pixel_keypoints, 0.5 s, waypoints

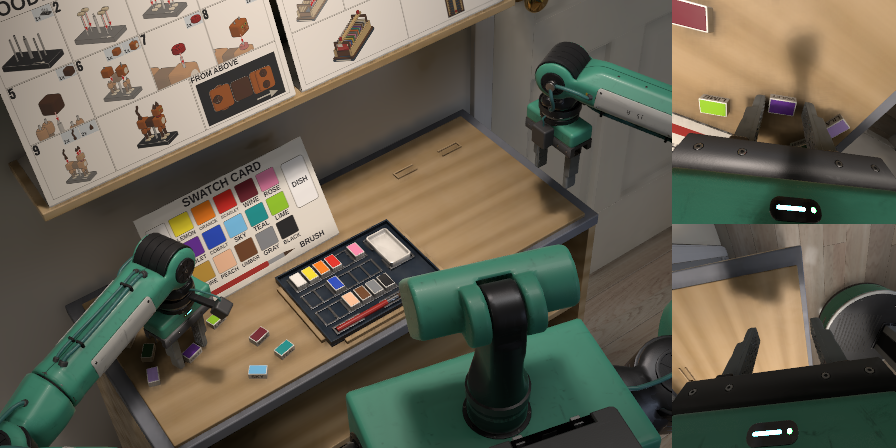R 376 -93 1793, 8 72 69, 55 55 -64, 60. L -239 204 1696, 8 71 69, -60 59 -54, 44. Base. Camera 1331, -8 -71 -70

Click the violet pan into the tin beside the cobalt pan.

R721336500 L340611500346696504362673496 B500500500
